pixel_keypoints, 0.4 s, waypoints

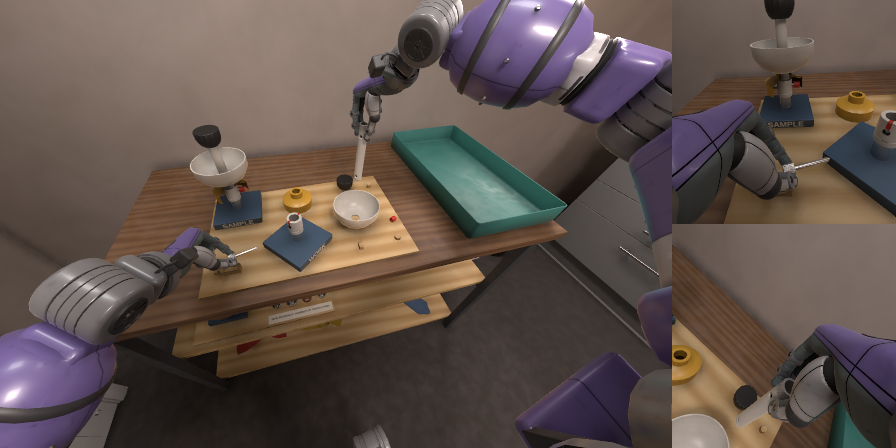R 63 -215 519, -4 64 76, -46 -69 56, 13, tips 16 30 124, 24 58 126, 7 57 125, -11 43 56. L -217 67 457, 39 35 85, 51 68 -52, 2, tips 15 -34 124, 16 -57 126, 7 -45 63, -10 -43 56. Base. Head -24 47. Camera 449, 0 -68 -73

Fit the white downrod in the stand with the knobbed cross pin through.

R497268204493382283485374265t501514496i498492497m499493497r500500500 L382508460431536490425530479t501485495i503514495m500500500r500500500 B500500500
